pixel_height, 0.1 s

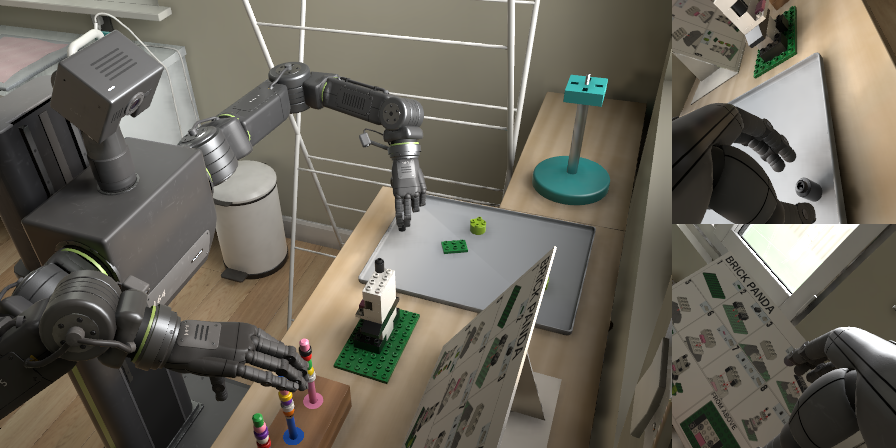R -128 568 461, 34 94 1, 94 -34 3, 81, tips 13 -10 103, 18 89 104, 3 90 105, -11 90 102, -24 88 86. L 71 812 1062, 0 100 0, -3 0 100, 35, tips 13 -15 105, 20 -63 105, 6 -63 106, -8 -34 55, -18 -33 50. Base. Camera 854, -5 61 79, 100 8 0

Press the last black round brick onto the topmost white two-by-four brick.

R259380286500500500500 L401214042500500500501t500500500i500500500m500499500r500500500l500500500 B500500500
